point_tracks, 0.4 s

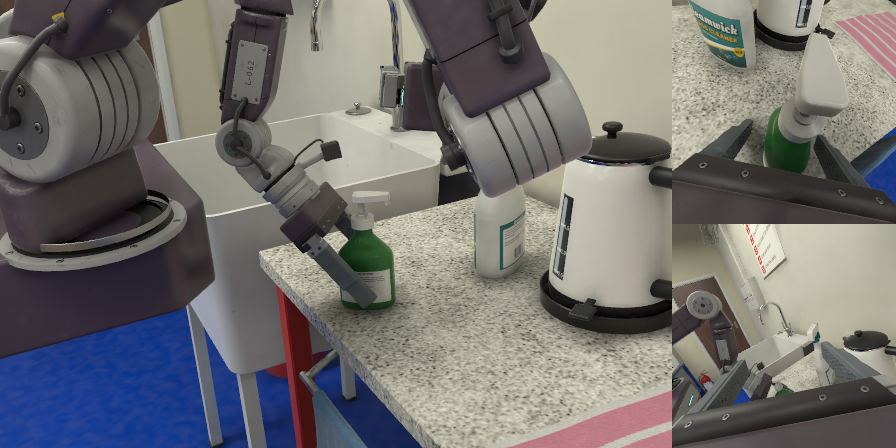R 111 -128 663, 3 -28 96, 100 7 -1, 110. L 52 76 1006, 68 73 10, -27 38 -89, 94. Camera 488, -8 -92 -37
0: (475.9, 98.0, 0.548)
1: (384.9, 79.1, 0.664)
2: (526.6, 88.3, 0.662)
10: (314.0, 215.0, 0.994)
11: (363.0, 297.0, 0.956)
12: (381.3, 260.6, 1.057)

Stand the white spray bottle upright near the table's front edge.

0: (474.9, 98.9, 0.561)
1: (388.3, 84.2, 0.679)
2: (527.8, 91.7, 0.674)
10: (307.2, 208.0, 0.993)
11: (356.0, 289.9, 0.955)
12: (374.9, 254.1, 1.056)
